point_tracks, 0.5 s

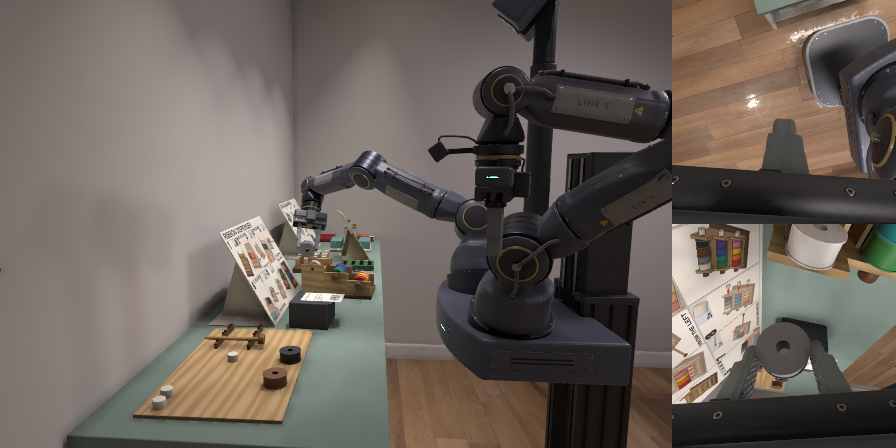R -95 73 1481, -6 90 -44, 98 13 12, 49. L 237 36 668, 1 99 13, 43 -12 89, 0. Base. Camera 444, 0 -99 -13
0: (309.6, 212.8, 1.534)
1: (296.1, 243.7, 1.477)
2: (316.7, 246.2, 1.485)
10: (496.5, 166.1, 0.653)
11: (493.9, 245.8, 0.677)
12: (492.3, 248.1, 0.659)
base: (0.000, 0.000, 0.000)

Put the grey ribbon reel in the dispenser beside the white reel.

0: (322.9, 218.9, 1.642)
1: (307.0, 244.2, 1.577)
2: (323.2, 247.0, 1.569)
10: (496.2, 166.0, 0.654)
11: (493.7, 245.6, 0.678)
12: (492.2, 247.9, 0.660)
